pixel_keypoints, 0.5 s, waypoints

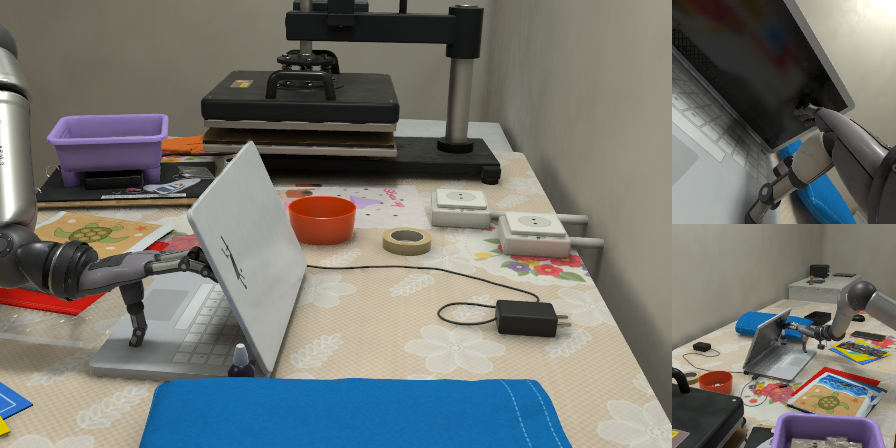R -165 100 784, 66 73 19, 74 -60 -30, 81, tips 11 -32 87, 18 110 90, 3 113 91, -11 111 88. Camera 430, 2 -94 -35

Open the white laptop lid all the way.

R284532503333681504392604502t509482478i500500499m499499499r500500500
